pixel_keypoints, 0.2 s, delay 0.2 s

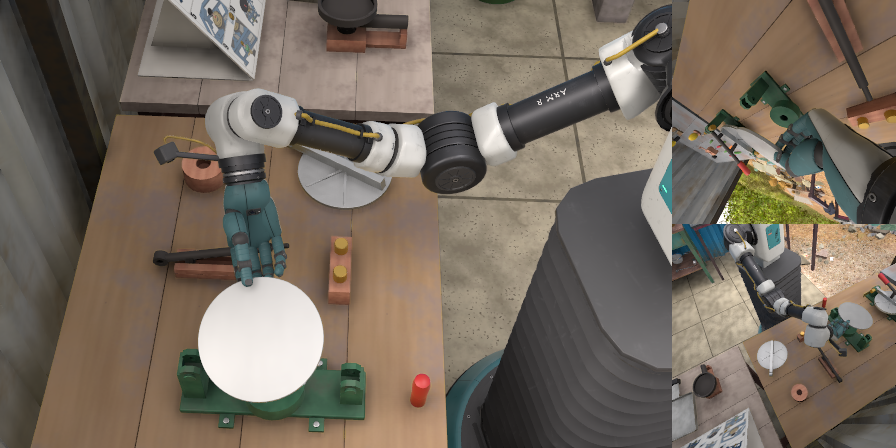R -119 77 1125, 18 82 -54, -2 56 83, 0, tips 16 39 124, 21 55 126, 3 53 125, -12 51 120, -28 51 109. Base. Camera 1148, 1 -58 -82

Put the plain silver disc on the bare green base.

R401543543416643550417650546t501539477i498474486m501492496r501495497 B500500500
